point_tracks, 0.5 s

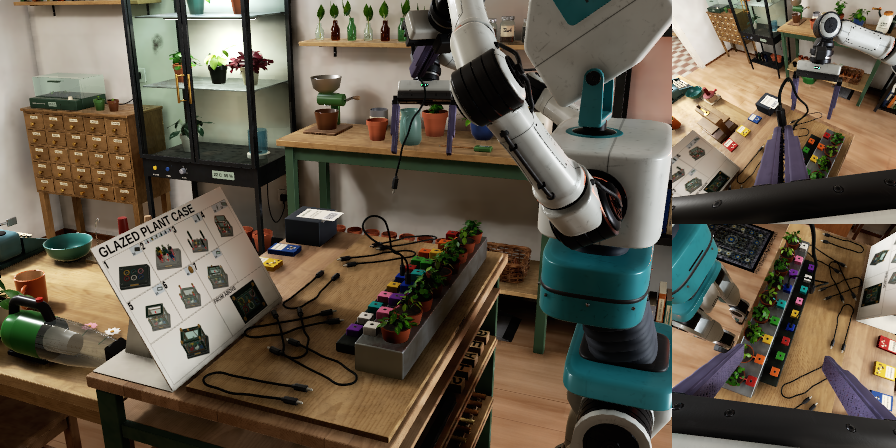R 206 -181 1704, -8 99 -13, -97 -5 23, 120. L 164 -311 1422, -18 35 92, 97 -11 23, 4. Base. Camera 721, -3 -94 -33
0: (423.7, 99.9, 1.720)
1: (449.8, 148.7, 1.688)
2: (391.7, 147.2, 1.720)
10: (435.6, 33.1, 1.312)
11: (422.3, 68.2, 1.425)
12: (411.3, 68.9, 1.420)
base: (0.000, 0.000, 0.000)

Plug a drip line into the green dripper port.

0: (423.9, 99.9, 1.720)
1: (450.0, 148.7, 1.688)
2: (391.8, 147.2, 1.720)
10: (451.9, 32.8, 1.335)
11: (437.0, 67.1, 1.448)
12: (427.8, 67.7, 1.443)
